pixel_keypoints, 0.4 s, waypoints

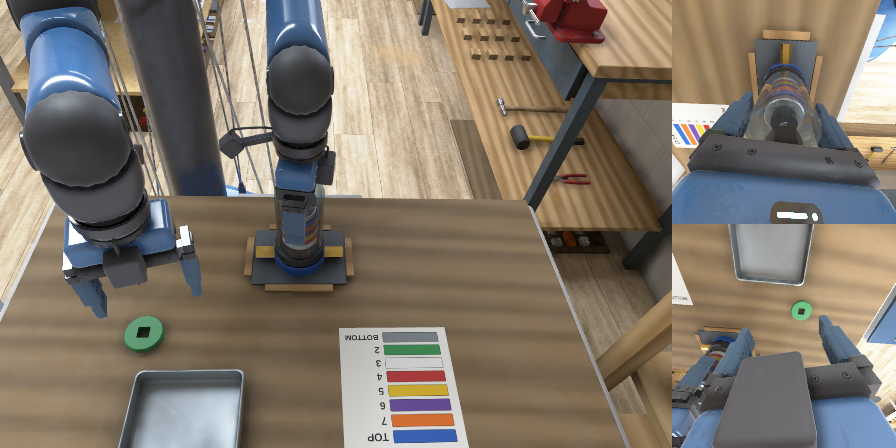R -216 78 549, -5 65 76, -95 20 -24, 94. L -53 -16 708, -6 65 75, 11 -75 66, 82. Base. Camera 653, 6 -65 -76

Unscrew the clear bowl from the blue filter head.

R282498500 L463391500491465482433502521 B500500500
